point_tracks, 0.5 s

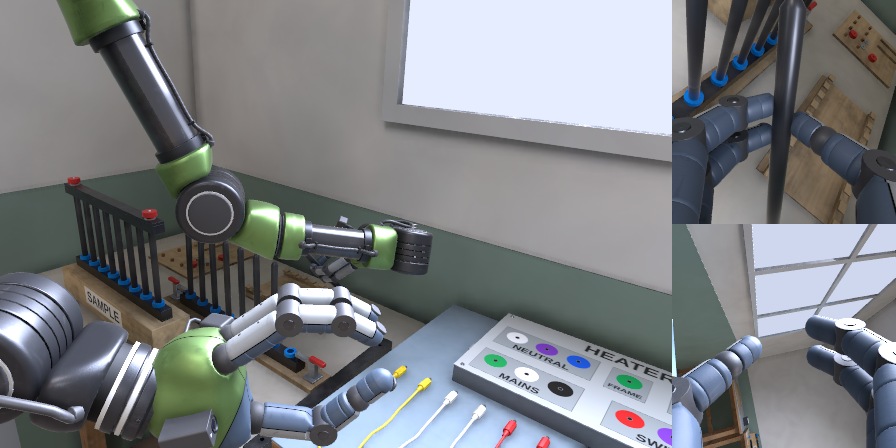R 20 90 335, 97 -23 -1, -22 -91 -35, 30, tips 0 -24 146, 12 23 147, -12 23 147. L -32 86 1016, -78 38 51, 17 -65 74, 8, tips 0 12 144, 12 -13 146, -12 -13 146. Base. Camera 619, 3 -94 -34
0: (194.7, 393.9, 0.336)
1: (370.8, 383.1, 0.344)
2: (356.3, 323.7, 0.327)
3: (0.000, -0.024, 0.146)
4: (0.012, 0.023, 0.147)
5: (-0.012, 0.023, 0.147)
10: (365.9, 243.6, 0.956)
11: (320.7, 259.4, 1.026)
12: (318.2, 268.8, 1.006)
13: (0.000, 0.012, 0.144)
14: (0.012, -0.013, 0.146)
15: (-0.012, -0.013, 0.146)
base: (0.000, 0.000, 0.000)

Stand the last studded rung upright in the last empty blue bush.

0: (194.6, 394.1, 0.336)
1: (370.7, 383.1, 0.344)
2: (356.2, 323.6, 0.327)
10: (363.2, 270.3, 0.884)
11: (315.4, 268.5, 0.964)
12: (310.0, 274.3, 0.950)
13: (0.000, -0.008, 0.133)
14: (0.012, 0.006, 0.137)
15: (-0.012, 0.006, 0.137)
